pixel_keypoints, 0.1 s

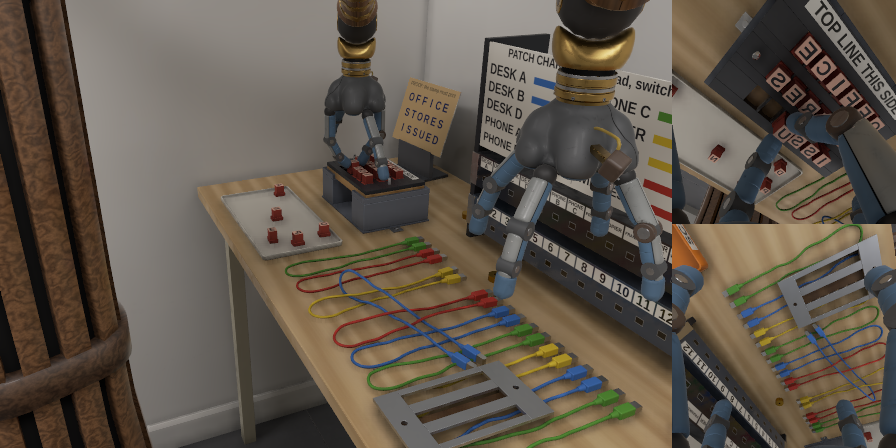R 259 32 727, 0 91 42, -69 -31 66, 195, tips 0 -110 179, 109 0 179, 0 109 179, -109 0 179. L 39 -140 1333, -1 91 42, 92 -16 37, 15, tips 0 17 179, 141 0 162, 0 -17 179, -136 0 165. Camera 550, 0 -91 -42

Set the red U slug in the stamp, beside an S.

R735393500811589500642497500t500500500m500500500 L518322501521403499513405503t500498499i501500500m500503498r499500500
